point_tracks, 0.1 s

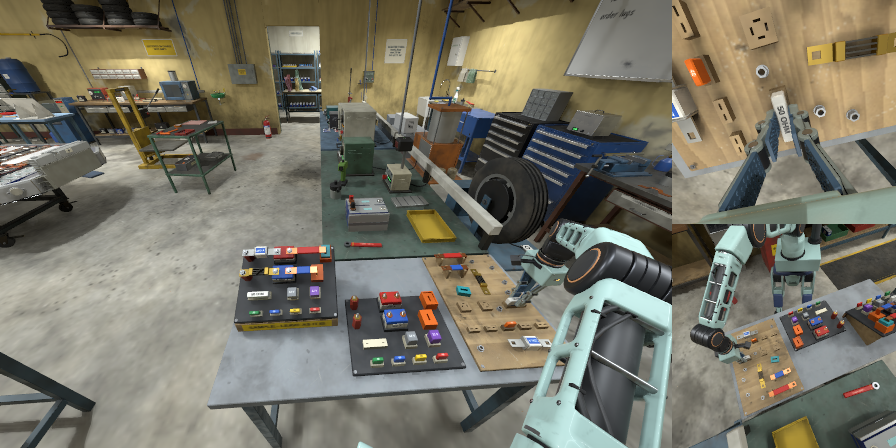R 618 251 758, 0 81 59, -6 -59 80, 15. Base. Camera 691, 0 -81 -59
0: (536.6, 273.5, 0.687)
1: (521.4, 301.8, 0.744)
2: (514.1, 293.0, 0.772)
base: (0.000, 0.000, 0.000)

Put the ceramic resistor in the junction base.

0: (538.7, 270.9, 0.680)
1: (521.6, 297.7, 0.743)
2: (517.3, 292.6, 0.759)
